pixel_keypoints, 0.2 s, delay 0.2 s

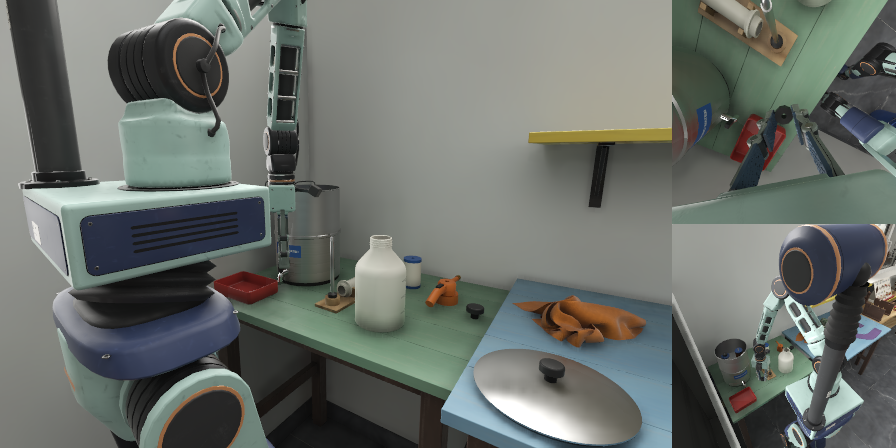R -129 83 884, 0 98 20, 14 20 -97, 28. Base. Camera 388, -1 -98 -20

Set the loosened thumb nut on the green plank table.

R447527518449593503447597534 B500500500
